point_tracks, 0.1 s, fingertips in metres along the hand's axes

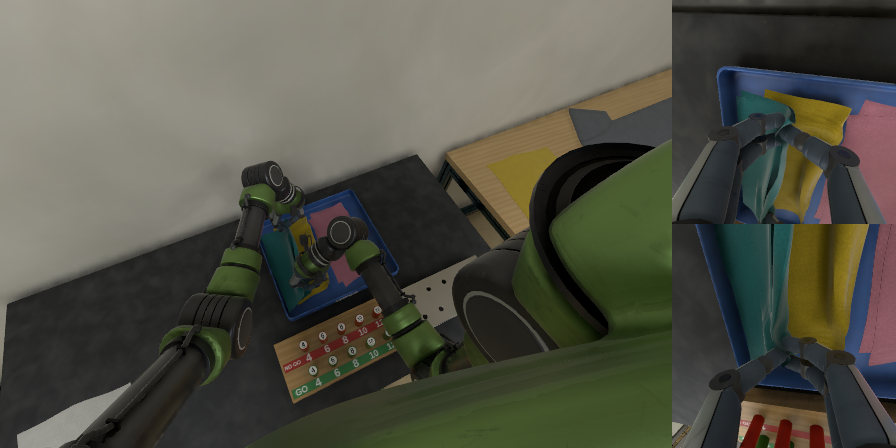R -80 163 843, -20 57 80, 89 -24 39, 0, tips 0 -5 143, 12 6 145, -12 6 145. L -149 3 934, -18 57 80, 89 -25 38, 0, tips 0 4 141, 12 -8 144, -12 -6 144. Base. Camera 861, 0 -50 -86
0: (311.6, 262.5, 0.747)
1: (302.1, 284.2, 0.839)
2: (308.9, 281.9, 0.847)
3 thumb: (0.000, -0.005, 0.143)
4 index: (0.012, 0.006, 0.145)
5 middle: (-0.012, 0.006, 0.145)
10: (287.9, 198.9, 0.838)
11: (288.5, 223.2, 0.938)
12: (282.2, 224.9, 0.930)
13 thumb: (0.000, 0.004, 0.141)
14 index: (0.012, -0.008, 0.144)
15 middle: (-0.012, -0.006, 0.144)
base: (0.000, 0.000, 0.000)

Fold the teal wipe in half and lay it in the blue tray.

0: (316.5, 261.2, 0.756)
1: (306.1, 283.2, 0.847)
2: (312.8, 280.9, 0.855)
3 thumb: (0.000, 0.018, 0.127)
4 index: (0.012, -0.014, 0.134)
5 middle: (-0.012, -0.014, 0.134)
10: (294.0, 198.5, 0.847)
11: (293.3, 222.9, 0.946)
12: (287.0, 224.5, 0.938)
13 thumb: (0.000, -0.014, 0.130)
14 index: (0.012, 0.009, 0.136)
15 middle: (-0.012, 0.009, 0.136)
